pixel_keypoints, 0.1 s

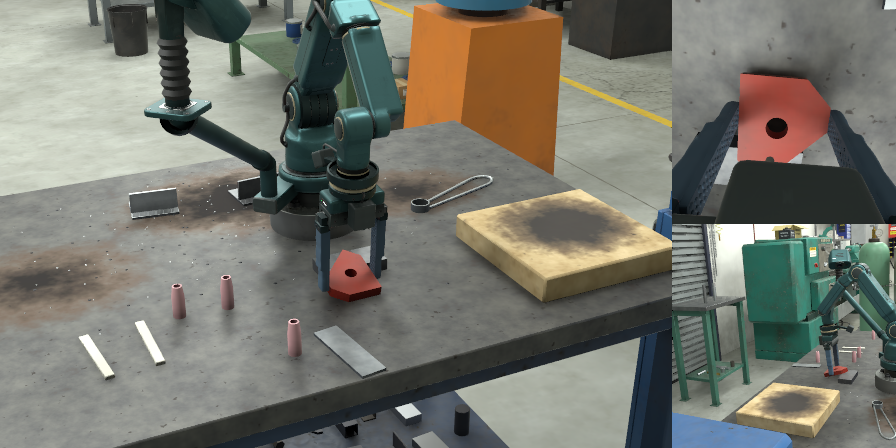R 20 73 1342, -2 86 51, -91 20 -37, 69. Camera 1466, -2 -91 -42

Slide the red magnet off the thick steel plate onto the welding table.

R515466500544564501481587499
